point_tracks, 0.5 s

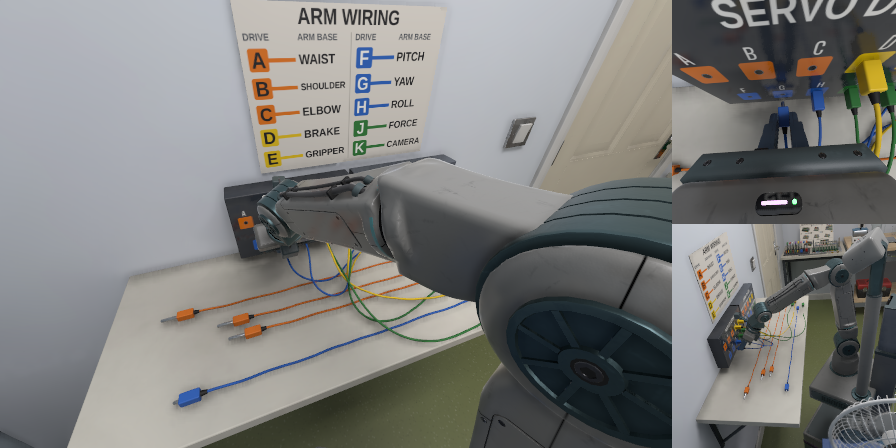R -119 52 606, -20 34 92, 94 -21 28, 15. Base. Head 6 36. Camera 464, 0 -81 -58
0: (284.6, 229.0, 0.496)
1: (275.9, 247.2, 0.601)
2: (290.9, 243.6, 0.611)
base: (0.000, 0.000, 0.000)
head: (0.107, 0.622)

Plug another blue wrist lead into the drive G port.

0: (284.0, 225.0, 0.504)
1: (278.4, 243.6, 0.611)
2: (287.0, 241.7, 0.617)
